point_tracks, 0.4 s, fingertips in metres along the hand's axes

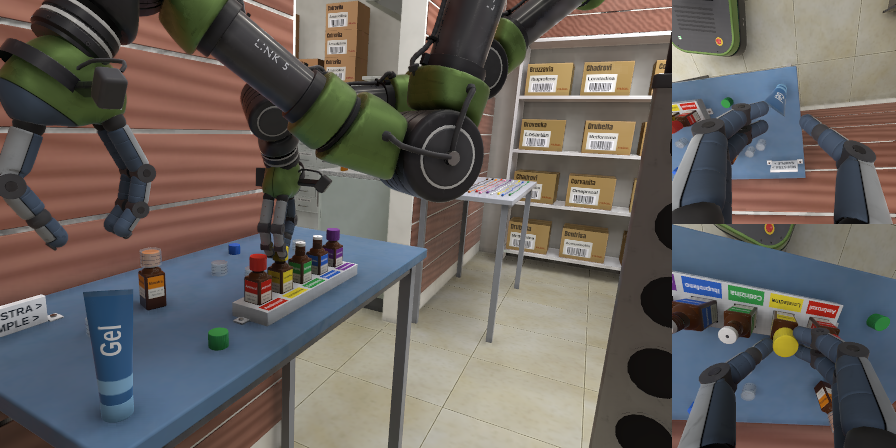R -95 39 760, -5 99 16, -23 15 -96, 20, tips 0 -19 145, 12 18 146, -12 18 147. L -220 0 394, 1 96 27, -68 20 -70, 34, tips 0 26 146, 12 -25 147, -12 -25 147. Base. Camera 1091, 4 -98 -22
0: (281.9, 175.6, 0.740)
1: (283.5, 243.7, 0.779)
2: (275.1, 248.3, 0.740)
3 thumb: (0.000, -0.019, 0.145)
4 index: (0.012, 0.018, 0.146)
5 middle: (-0.012, 0.018, 0.147)
10: (63.6, 80.9, 0.362)
11: (52.5, 229.1, 0.375)
12: (118.0, 216.9, 0.413)
13 thumb: (0.000, 0.026, 0.146)
14 index: (0.012, -0.025, 0.147)
15 middle: (-0.012, -0.025, 0.147)
base: (0.000, 0.000, 0.000)

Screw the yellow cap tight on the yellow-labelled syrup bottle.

0: (280.4, 175.5, 0.742)
1: (280.0, 243.0, 0.785)
2: (278.5, 249.0, 0.736)
3 thumb: (0.000, -0.024, 0.145)
4 index: (0.012, 0.023, 0.146)
5 middle: (-0.012, 0.023, 0.147)
10: (64.1, 80.6, 0.363)
11: (52.9, 228.9, 0.375)
12: (118.4, 216.7, 0.413)
